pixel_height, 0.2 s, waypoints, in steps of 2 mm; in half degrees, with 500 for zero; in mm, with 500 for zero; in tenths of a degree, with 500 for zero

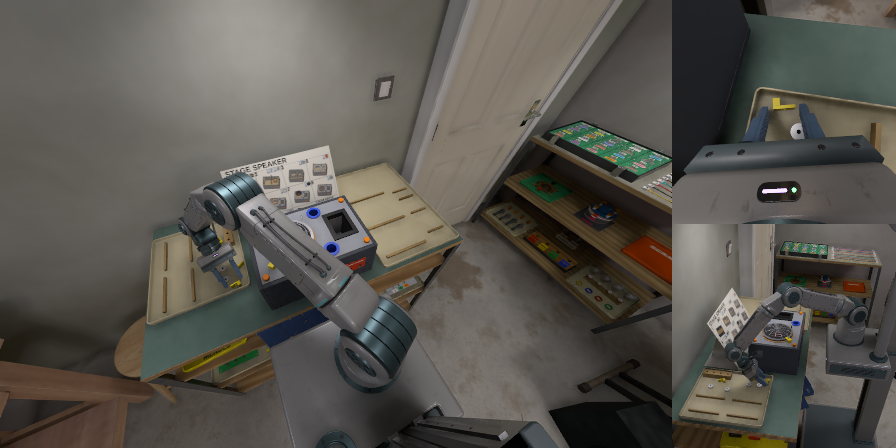R -359 720 349, 40 79 -47, -77 1 -64, 43. Base. Camera 1600, 0 77 64, 100 0 0

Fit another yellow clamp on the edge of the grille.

R232279437 B500500500
